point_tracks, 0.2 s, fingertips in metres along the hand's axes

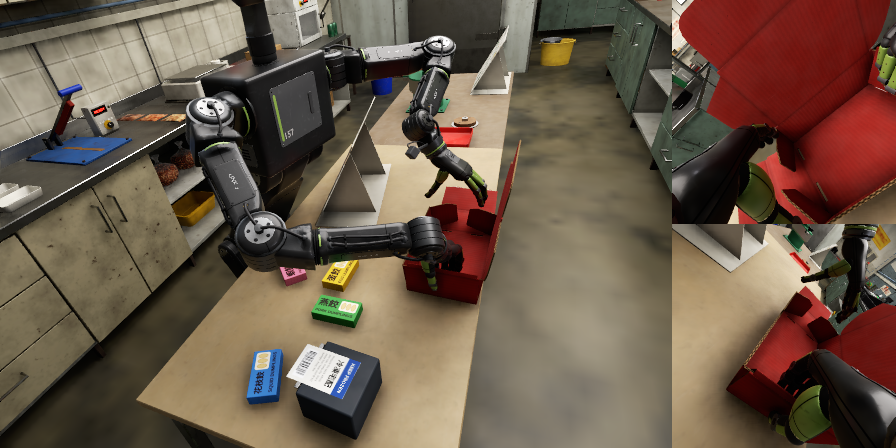R 233 125 890, 21 82 53, 42 -56 71, 26, tips 15 23 124, 21 64 125, 4 64 125, -13 62 122, -28 60 109. L 317 -64 1038, 12 82 57, -88 -18 44, 96, tips 15 23 117, 21 -119 116, 4 -118 118, -12 -118 115, -28 -113 96. Base. Camera 1455, -14 -82 -56
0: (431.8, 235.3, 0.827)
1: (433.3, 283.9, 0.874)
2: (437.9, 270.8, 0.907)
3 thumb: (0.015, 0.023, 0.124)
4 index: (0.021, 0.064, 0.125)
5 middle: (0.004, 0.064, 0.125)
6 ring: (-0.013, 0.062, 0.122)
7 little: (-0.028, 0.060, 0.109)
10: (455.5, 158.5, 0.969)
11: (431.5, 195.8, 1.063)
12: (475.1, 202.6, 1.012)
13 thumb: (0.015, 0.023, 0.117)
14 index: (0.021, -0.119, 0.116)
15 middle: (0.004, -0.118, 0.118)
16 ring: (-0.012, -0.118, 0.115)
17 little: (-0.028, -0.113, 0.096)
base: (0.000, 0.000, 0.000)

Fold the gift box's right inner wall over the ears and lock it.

0: (431.8, 235.4, 0.827)
1: (434.1, 281.8, 0.880)
2: (437.2, 272.9, 0.902)
3 thumb: (0.015, 0.027, 0.123)
4 index: (0.021, 0.062, 0.125)
5 middle: (0.004, 0.062, 0.125)
10: (457.3, 159.4, 0.966)
11: (431.4, 196.8, 1.057)
12: (475.7, 203.3, 1.013)
13 thumb: (0.015, 0.026, 0.116)
14 index: (0.021, -0.115, 0.119)
15 middle: (0.004, -0.116, 0.120)
16 ring: (-0.013, -0.116, 0.117)
17 little: (-0.028, -0.112, 0.096)
